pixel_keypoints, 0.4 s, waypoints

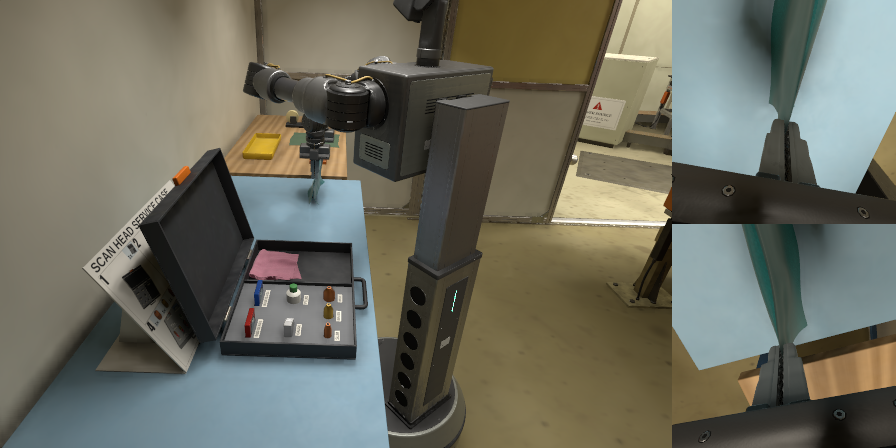R -66 -287 1749, -3 88 47, -100 -6 5, 2. L -81 -186 1558, -3 88 48, 100 6 -4, 2. Base. Camera 697, 3 -88 -47

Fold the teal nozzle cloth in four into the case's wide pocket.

R498373511498414510496413510 L494398513495442512492442512 B500500500
